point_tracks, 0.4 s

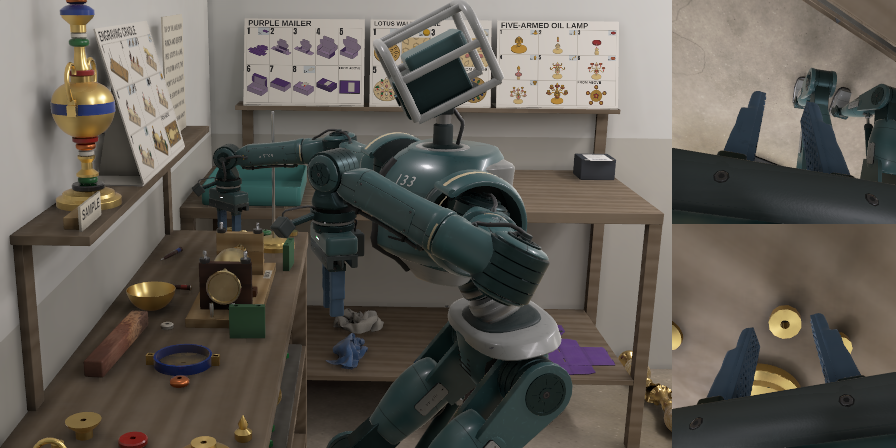R -279 30 2352, 0 97 25, -70 -19 69, 45. L -4 123 1380, 0 97 25, -24 -24 94, 32. Base. Camera 1420, 1 -97 -25
0: (227.4, 189.6, 2.322)
1: (236.3, 236.8, 2.330)
2: (221.1, 231.9, 2.375)
10: (332.4, 227.4, 1.350)
11: (328.4, 297.5, 1.405)
12: (336.5, 308.5, 1.356)
base: (0.000, 0.000, 0.000)

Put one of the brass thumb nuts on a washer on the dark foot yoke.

0: (228.1, 200.4, 2.330)
1: (236.9, 247.4, 2.338)
2: (221.8, 242.4, 2.383)
10: (332.3, 227.6, 1.350)
11: (328.3, 297.7, 1.404)
12: (336.4, 308.7, 1.356)
